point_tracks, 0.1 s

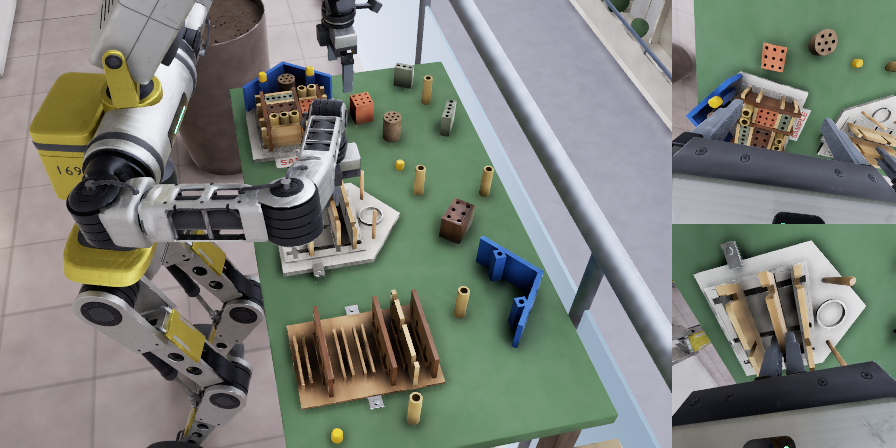R -11 -49 1434, 2 67 74, 98 -16 12, 7. L 8 -332 1570, 2 67 74, 27 71 -65, 110. Base. Camera 1112, -2 -67 -74
0: (328.1, 153.3, 1.345)
1: (322.9, 199.5, 1.432)
2: (336.3, 197.4, 1.436)
10: (337.9, 20.5, 1.481)
11: (347.2, 87.0, 1.527)
12: (330.9, 52.7, 1.612)
base: (0.000, 0.000, 0.000)

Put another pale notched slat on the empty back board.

0: (328.0, 157.2, 1.352)
1: (324.6, 202.7, 1.440)
2: (334.7, 201.1, 1.443)
10: (337.8, 20.5, 1.482)
11: (347.1, 87.0, 1.528)
12: (330.9, 52.7, 1.613)
